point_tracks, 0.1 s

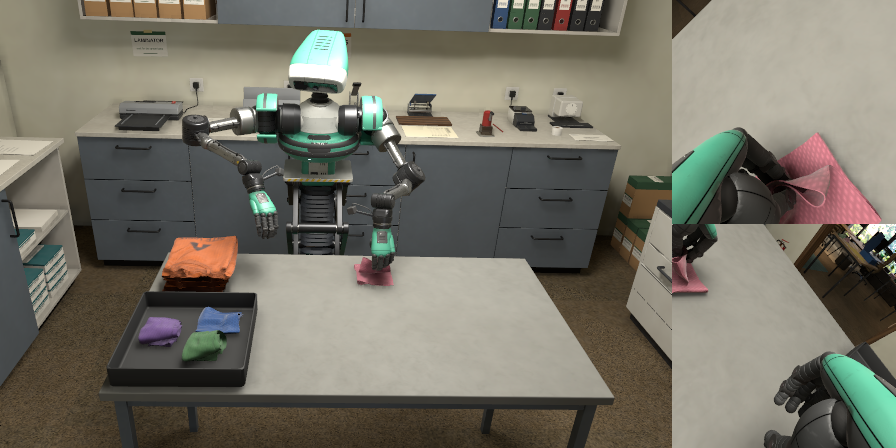R -225 26 1904, -3 90 43, 52 39 -76, 26, tips 15 27 124, 21 67 125, 4 68 125, -13 68 122, -27 70 110. L 130 136 1923, -6 70 71, -3 -72 70, 0, tips 15 -45 122, 17 -57 126, 4 -52 125, -12 -47 122, -28 -49 109. Base. Camera 1012, 3 -90 -44
0: (266.7, 197.5, 1.852)
1: (264.5, 228.0, 1.922)
2: (270.4, 233.5, 1.886)
3: (0.015, 0.027, 0.124)
4: (0.021, 0.067, 0.125)
5: (0.004, 0.068, 0.125)
6: (-0.013, 0.068, 0.122)
7: (-0.027, 0.070, 0.110)
10: (377.6, 239.2, 1.837)
11: (373.4, 261.2, 1.930)
12: (373.9, 265.7, 1.916)
13: (0.015, -0.045, 0.122)
14: (0.017, -0.057, 0.126)
15: (0.004, -0.052, 0.125)
16: (-0.012, -0.047, 0.122)
17: (-0.028, -0.049, 0.109)
base: (0.000, 0.000, 0.000)

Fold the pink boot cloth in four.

0: (266.7, 197.5, 1.852)
1: (264.5, 228.0, 1.922)
2: (270.4, 233.4, 1.886)
5: (0.004, 0.067, 0.125)
10: (377.6, 241.4, 1.832)
11: (373.5, 262.1, 1.927)
12: (373.9, 266.9, 1.914)
13: (0.019, -0.069, 0.109)
14: (0.020, -0.037, 0.118)
15: (0.005, -0.045, 0.121)
16: (-0.012, -0.048, 0.122)
